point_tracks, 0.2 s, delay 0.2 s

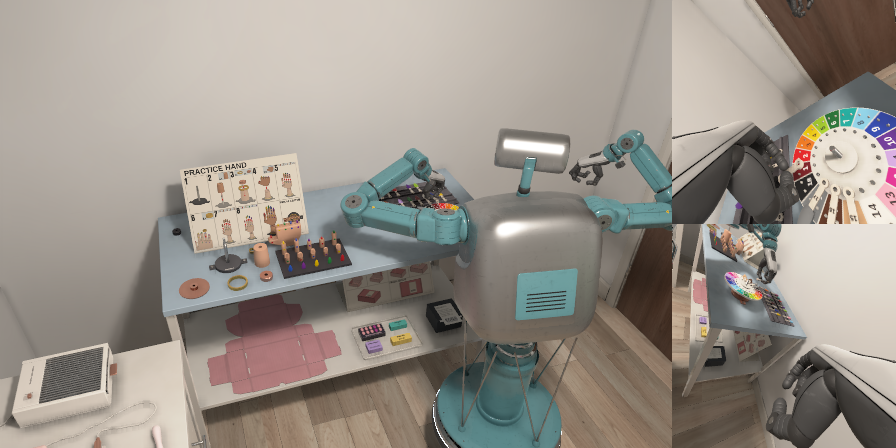R 896 -145 1989, 2 82 58, -81 -33 49, 8, tips 17 31 106, 18 63 108, 6 43 74. L 363 -97 2052, 0 80 61, -76 39 -52, 0, tips 17 -35 106, 19 -54 108, 7 -44 69. Base. Camera 1221, -2 -81 -58
0: (590.4, 153.5, 1.920)
1: (586.0, 184.0, 1.982)
2: (578.2, 181.8, 1.996)
3: (0.017, 0.031, 0.106)
4: (0.018, 0.063, 0.108)
5: (0.006, 0.043, 0.074)
10: (435.8, 169.5, 1.979)
11: (430.4, 197.9, 2.047)
12: (433.9, 196.0, 2.057)
13: (0.017, -0.035, 0.106)
14: (0.019, -0.054, 0.108)
15: (0.007, -0.044, 0.069)
base: (0.000, 0.000, 0.000)

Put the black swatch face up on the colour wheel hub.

0: (590.3, 153.5, 1.920)
1: (586.1, 184.0, 1.983)
2: (578.1, 181.8, 1.996)
10: (435.0, 178.6, 1.995)
11: (429.6, 206.5, 2.062)
12: (433.1, 204.5, 2.073)
13: (0.017, -0.037, 0.105)
14: (0.020, -0.052, 0.107)
15: (0.007, -0.043, 0.068)
